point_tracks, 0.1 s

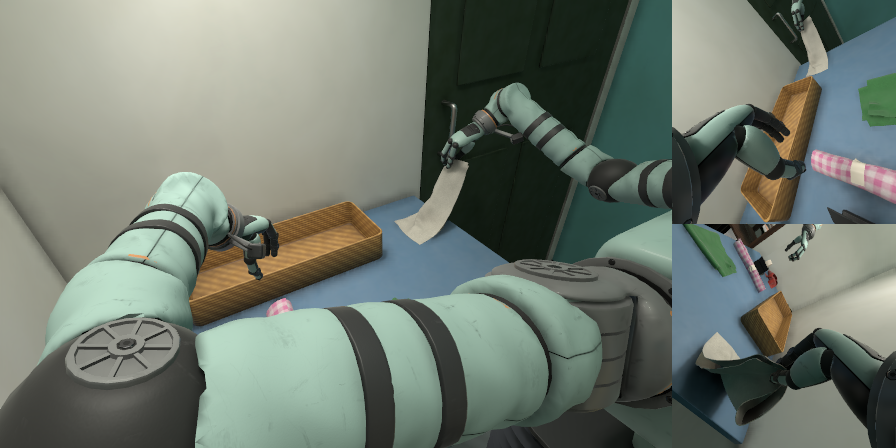R 297 -159 933, -26 69 68, -90 9 -43, 0, tips 12 32 105, 18 40 105, 3 39 106. L -118 63 585, 10 77 62, -25 63 -74, 40, tips 13 -13 104, 18 -66 105, 3 -65 105. Base. Camera 1370, -8 -83 -56
0: (471.2, 123.1, 0.851)
1: (450.4, 162.9, 0.937)
2: (444.6, 163.1, 0.928)
3: (0.012, 0.032, 0.105)
4: (0.018, 0.040, 0.105)
5: (0.003, 0.039, 0.106)
10: (245.1, 202.2, 0.510)
11: (256.4, 274.2, 0.563)
12: (270.9, 248.6, 0.607)
13: (0.013, -0.013, 0.104)
14: (0.018, -0.066, 0.105)
15: (0.003, -0.065, 0.105)
base: (0.000, 0.000, 0.000)

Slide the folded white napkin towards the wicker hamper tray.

0: (474.3, 126.9, 0.861)
1: (453.1, 165.8, 0.947)
2: (447.5, 165.9, 0.939)
3: (0.015, 0.056, 0.095)
4: (0.016, 0.026, 0.098)
5: (0.004, 0.031, 0.101)
10: (245.0, 202.2, 0.510)
11: (256.4, 274.3, 0.563)
12: (270.9, 248.6, 0.607)
14: (0.017, -0.065, 0.105)
